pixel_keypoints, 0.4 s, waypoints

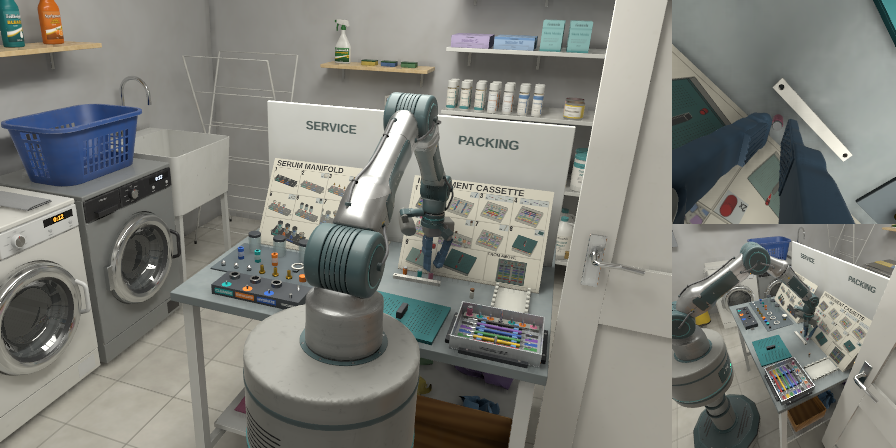R 279 125 1707, -2 92 38, -99 5 -16, 16. Base. Camera 786, 2 -93 -37

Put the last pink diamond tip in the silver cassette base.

R594519507598572507584573506 B500500500
